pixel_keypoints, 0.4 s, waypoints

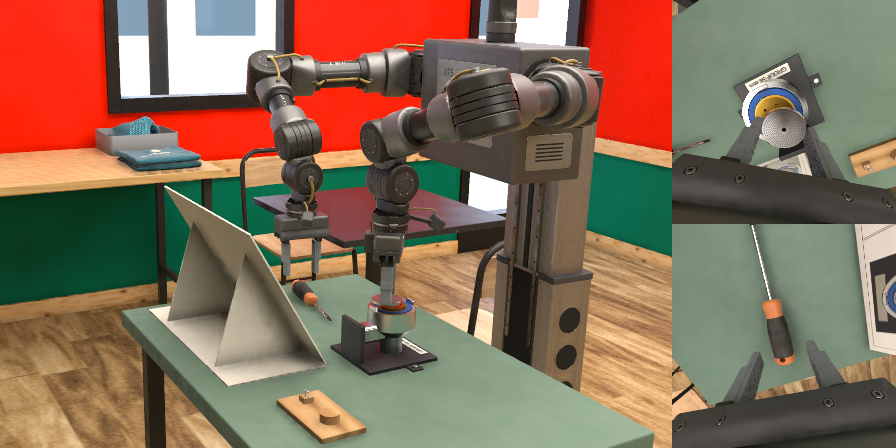R -77 98 1911, -2 97 25, -92 8 -39, 56. L 95 125 1594, -2 97 25, -15 24 -96, 54. Base. Camera 642, 2 -97 -25

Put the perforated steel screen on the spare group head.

R465486500 L557505507553604517555593499 B500500500
